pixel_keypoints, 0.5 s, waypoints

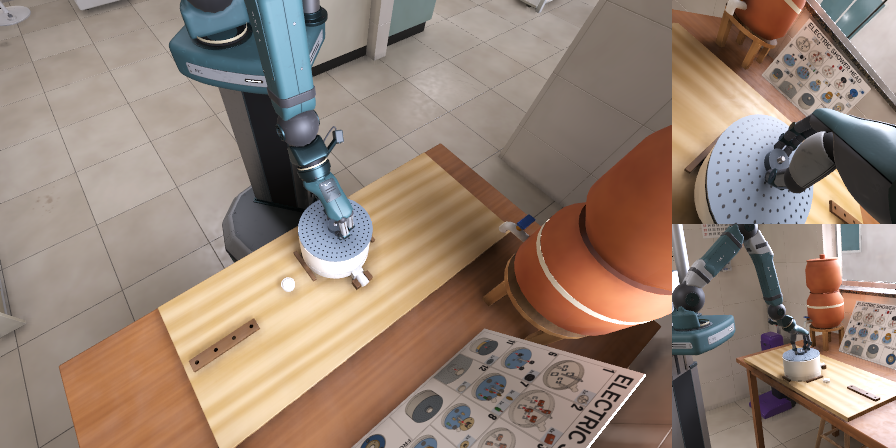R 1 1 718, -2 51 86, 54 73 -42, 27, tips 15 22 124, 24 64 125, 7 65 125. Base. Camera 748, 2 -52 -86

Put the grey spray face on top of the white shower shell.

R501453504493487505505513501t500497500i500504500m500504500 B500500500
